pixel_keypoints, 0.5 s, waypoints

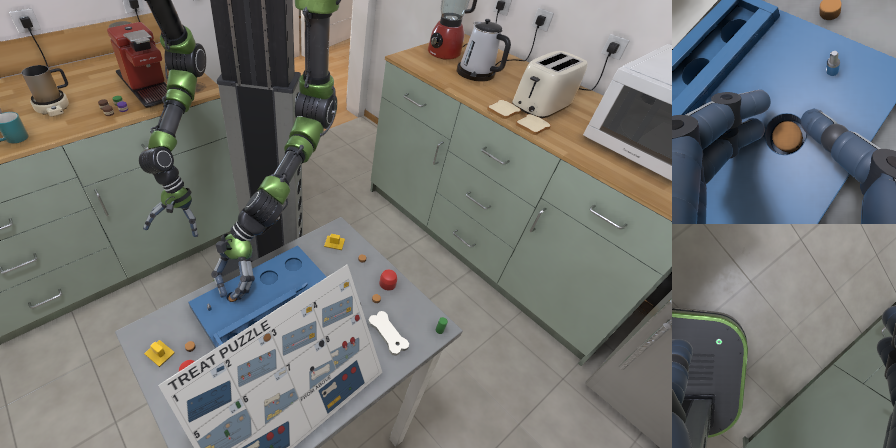R -530 14 1385, -30 84 45, -94 -19 -28, 126, tips 0 -75 146, 12 74 147, -12 74 147. L -273 176 1111, -10 99 -8, -93 -6 37, 23, tips 0 21 145, 12 -18 146, -12 -21 147. Base. Camera 1826, 4 -70 -71

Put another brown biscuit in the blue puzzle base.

R341457500i500500500m500500500 L399524486384591488401595484t500504500i500494500m500497499 B500500500
